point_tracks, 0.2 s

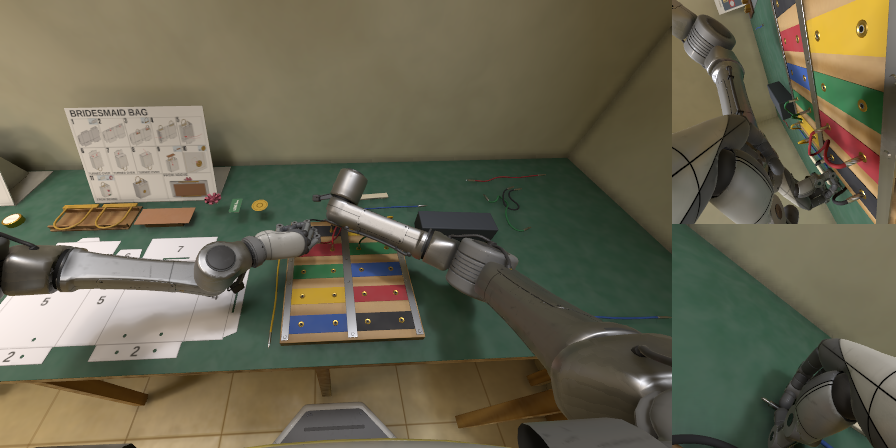R 13 -49 874, 0 63 78, -5 -78 63, 0, tips 19 44 122, 19 61 123, 7 47 74, -11 44 66. L -93 12 662, 9 -44 89, -99 -8 7, 21, tips 15 -24 123, 17 -77 124, 6 -47 80, -11 -44 71. Base. Head -2 49. Camera 628, 0 -66 -75
0: (339.2, 181.7, 0.781)
1: (338.9, 210.6, 0.868)
2: (338.6, 206.2, 0.880)
3: (0.019, 0.044, 0.122)
4: (0.019, 0.061, 0.123)
5: (0.007, 0.047, 0.074)
6: (-0.011, 0.044, 0.066)
10: (286.5, 253.0, 0.555)
11: (290.8, 226.8, 0.664)
12: (306.7, 228.2, 0.661)
13: (0.015, -0.024, 0.123)
14: (0.017, -0.077, 0.124)
15: (0.006, -0.047, 0.080)
16: (-0.011, -0.044, 0.071)
base: (0.000, 0.000, 0.000)
head: (-0.040, 0.848)

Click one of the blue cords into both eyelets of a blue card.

0: (339.3, 178.1, 0.771)
1: (339.0, 207.7, 0.857)
2: (338.7, 203.3, 0.870)
3: (0.019, 0.049, 0.121)
4: (0.019, 0.057, 0.122)
5: (0.006, 0.047, 0.074)
6: (-0.011, 0.044, 0.065)
10: (286.5, 252.9, 0.556)
11: (290.9, 226.8, 0.664)
12: (306.6, 228.1, 0.661)
